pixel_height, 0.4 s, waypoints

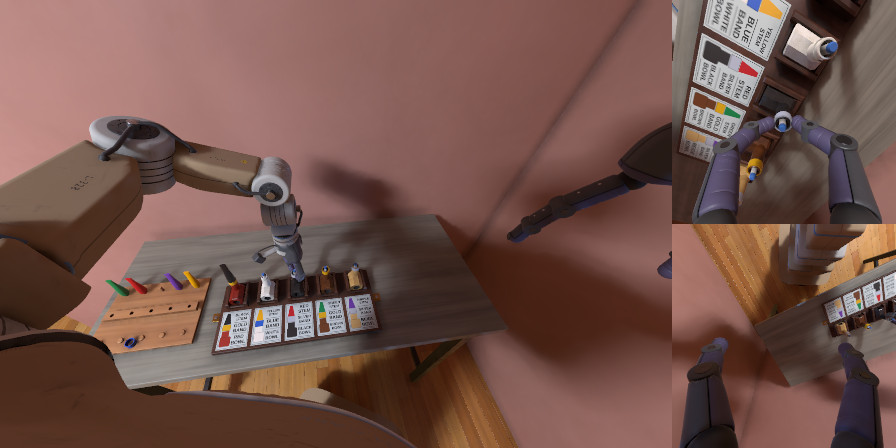R 295 204 161, 0 100 0, -94 0 34, 126, tips 0 -74 146, 0 74 147. L -119 551 356, 0 100 0, -61 0 79, 17, tips 0 16 146, 0 -17 146. Base. Head 20 45. Camera 652, 0 71 70, 100 0 0

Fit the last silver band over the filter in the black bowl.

R591248448500500500500i500500500 L293270100500500500499t500501500i500499500 B500500500
